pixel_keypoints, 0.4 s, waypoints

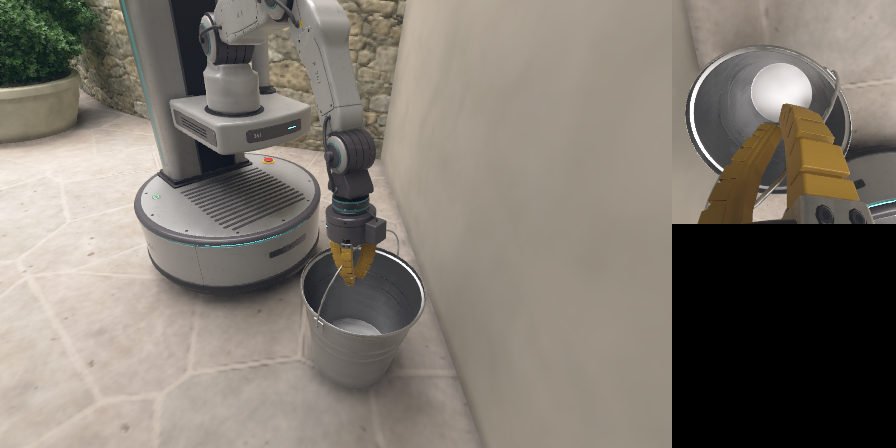R 30 103 617, 3 89 45, -95 16 -25, 4. Camera 772, 7 -81 -58

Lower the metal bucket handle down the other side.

R522523455538600466506611450
